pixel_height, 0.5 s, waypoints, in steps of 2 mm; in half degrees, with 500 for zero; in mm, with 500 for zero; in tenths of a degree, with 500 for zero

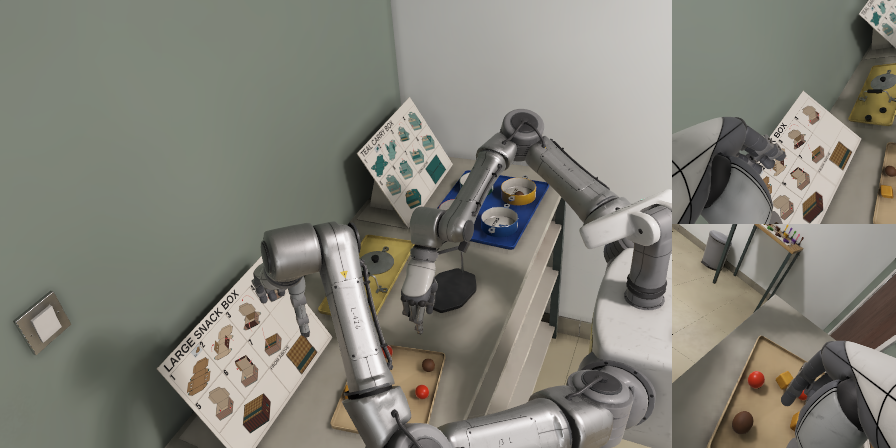R 53 1059 1091, 1 100 0, -48 1 -88, 34, tips 13 16 134, 16 85 136, 6 47 80, -10 44 71. L -195 744 829, 0 100 1, 53 0 -85, 104, tips 9 10 133, 25 -112 135, 7 -113 135, -11 -113 131. Base. Camera 1995, -9 56 82, 99 15 0

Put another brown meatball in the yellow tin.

R427351432500492500501t501502500i500499500m500500500r500500500 L291308625 B500500500
